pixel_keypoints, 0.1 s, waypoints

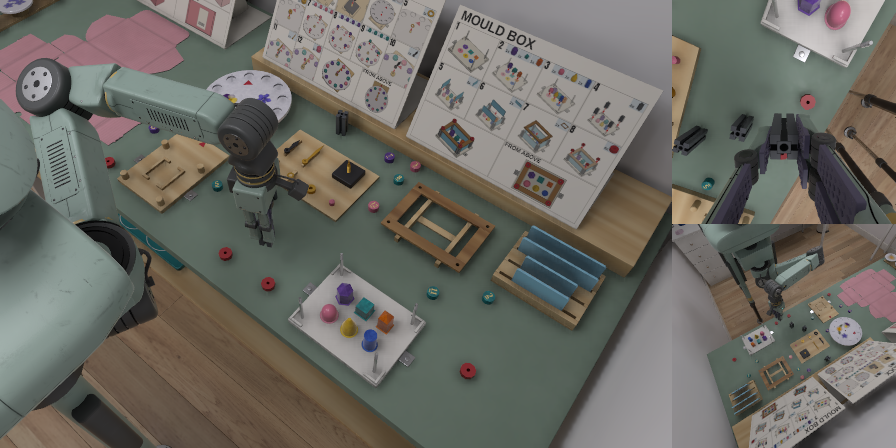R -130 3 1028, 0 58 82, -25 79 -56, 23. Base. Camera 987, 0 -58 -81

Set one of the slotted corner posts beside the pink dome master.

R428453479438509474434523487 B500500500
